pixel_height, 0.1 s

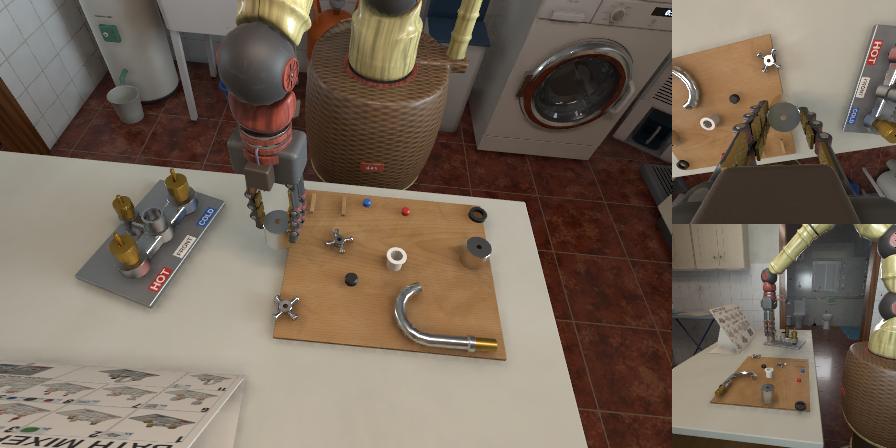R -66 528 399, 2 100 1, -97 1 24, 46. Camera 686, 4 80 60, 100 -5 0

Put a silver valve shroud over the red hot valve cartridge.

R236216169500500501492
